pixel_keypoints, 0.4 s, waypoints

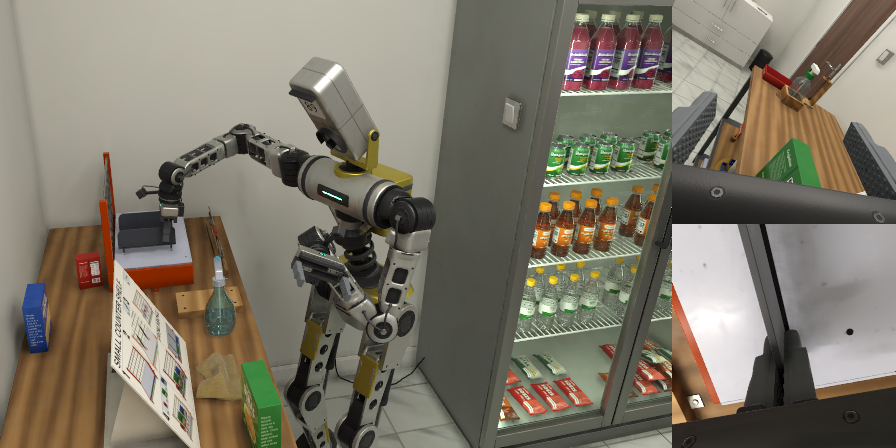R -525 41 1990, -19 91 37, -28 -41 87, 3. L -26 141 1421, 16 47 -87, -89 -32 -33, 104. Base. Camera 1849, 4 -91 -41

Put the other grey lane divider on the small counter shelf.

R334470502330524504330522500 L480552500 B500500500
